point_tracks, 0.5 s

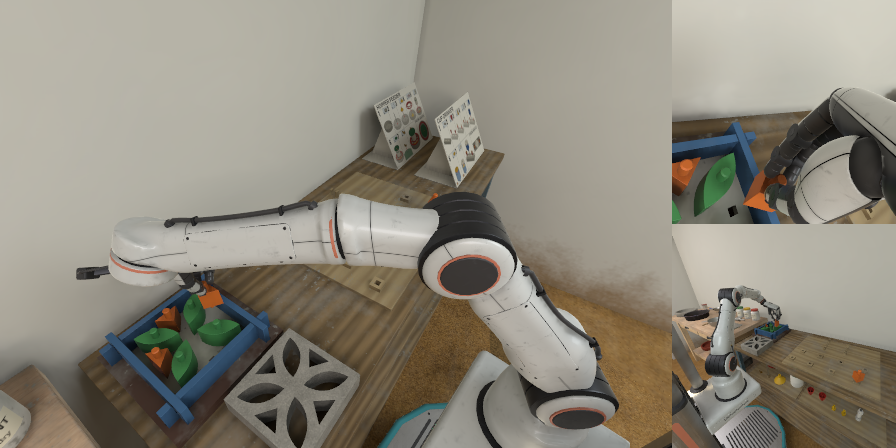R -299 131 722, 0 72 69, -12 -69 71, 5, tips 21 51 176, 34 76 178, 9 79 178, -14 61 79, -31 60 72. Base. Camera 736, 1 -78 -63
0: (183.5, 245.6, 0.639)
1: (199.7, 286.5, 0.713)
2: (201.6, 277.3, 0.731)
3: (0.021, 0.051, 0.176)
4: (0.034, 0.076, 0.178)
5: (0.009, 0.079, 0.178)
6: (-0.014, 0.061, 0.079)
7: (-0.031, 0.060, 0.072)
base: (0.000, 0.000, 0.000)

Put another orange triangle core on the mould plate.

0: (190.4, 258.4, 0.666)
1: (204.2, 296.2, 0.740)
2: (206.0, 289.0, 0.755)
3: (0.022, 0.060, 0.174)
4: (0.033, 0.072, 0.177)
5: (0.009, 0.075, 0.176)
6: (-0.015, 0.061, 0.079)
7: (-0.030, 0.059, 0.073)
